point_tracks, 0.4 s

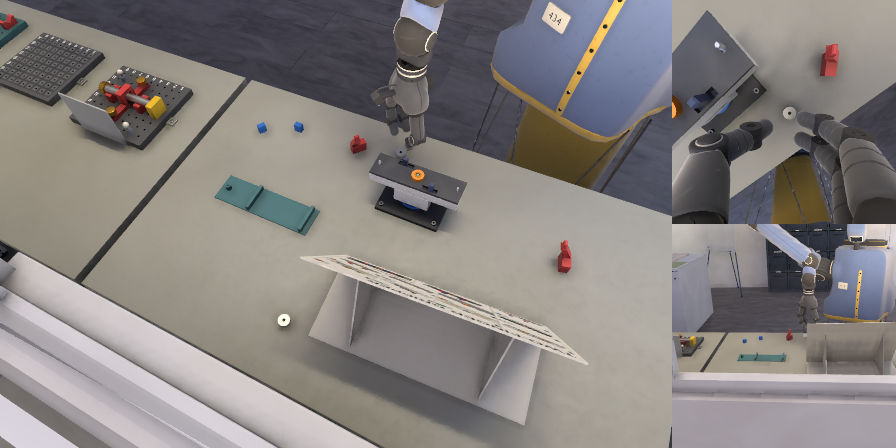R 158 -206 1062, 6 52 85, -32 -80 51, 29, tips 0 -26 176, 15 25 178, -15 25 178. Base. Camera 1746, -6 -52 -85
0: (408.2, 93.4, 0.960)
1: (408.4, 140.8, 1.050)
2: (399.9, 126.0, 1.075)
3: (0.000, -0.026, 0.176)
4: (0.015, 0.025, 0.178)
5: (-0.015, 0.025, 0.178)
base: (0.000, 0.000, 0.000)

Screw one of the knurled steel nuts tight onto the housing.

0: (405.1, 104.8, 0.997)
1: (406.6, 149.3, 1.087)
2: (396.5, 135.5, 1.111)
3: (0.000, -0.025, 0.176)
4: (0.015, 0.024, 0.178)
5: (-0.015, 0.024, 0.178)
